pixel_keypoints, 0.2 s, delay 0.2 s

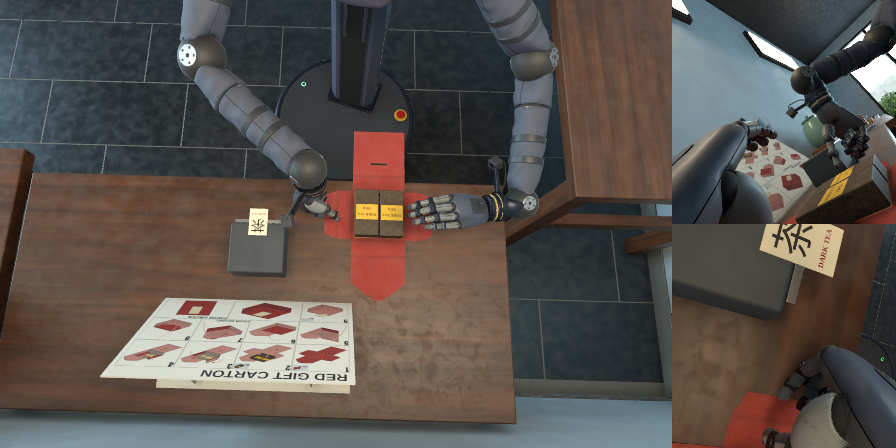R -20 -19 1086, 58 44 69, -71 -15 69, 19, tips 15 22 124, 16 68 125, 6 44 74, -10 40 66, -22 39 60. L 191 -20 1042, -85 27 45, 49 12 86, 96, tips 15 24 116, 21 -118 117, 4 -118 118, -12 -119 114, -28 -116 94. Camera 1075, 0 -24 -97

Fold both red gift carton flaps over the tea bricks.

R462449501501489498488484503t500500500i498506501m500500499l501500499 L633462503589490502571479502t500501500m500500500r500501500l500500500
